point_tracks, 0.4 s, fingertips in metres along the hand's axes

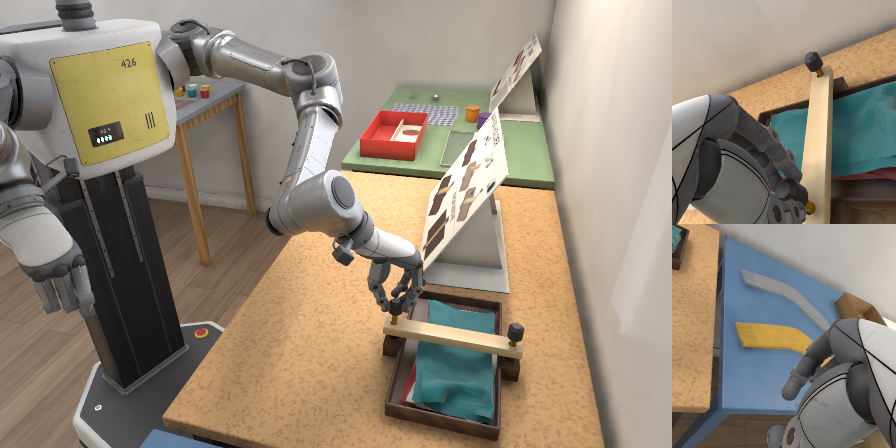R -358 116 668, 5 88 48, 68 32 -66, 14, tips 16 30 122, 18 72 124, 7 47 80, -11 43 71. L 101 133 810, 4 86 51, -97 15 -17, 15, tips 16 -34 134, 26 -64 135, 7 -66 136, -11 -59 132. Base. Camera 627, -3 -87 -50
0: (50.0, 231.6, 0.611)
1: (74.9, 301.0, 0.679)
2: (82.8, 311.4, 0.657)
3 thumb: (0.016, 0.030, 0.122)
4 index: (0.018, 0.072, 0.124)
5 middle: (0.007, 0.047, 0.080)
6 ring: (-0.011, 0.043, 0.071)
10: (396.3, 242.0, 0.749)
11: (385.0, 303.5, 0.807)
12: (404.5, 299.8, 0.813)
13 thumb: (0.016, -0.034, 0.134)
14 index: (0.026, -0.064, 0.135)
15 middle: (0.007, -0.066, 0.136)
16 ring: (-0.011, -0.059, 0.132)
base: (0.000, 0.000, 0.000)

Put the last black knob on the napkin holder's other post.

0: (50.0, 231.7, 0.611)
1: (74.9, 301.2, 0.679)
2: (82.8, 311.5, 0.657)
3 thumb: (0.017, 0.030, 0.122)
6 ring: (-0.011, 0.044, 0.071)
10: (396.3, 247.7, 0.755)
11: (389.1, 307.6, 0.814)
12: (400.6, 305.5, 0.817)
13 thumb: (0.018, -0.058, 0.125)
14 index: (0.023, -0.048, 0.129)
15 middle: (0.007, -0.056, 0.132)
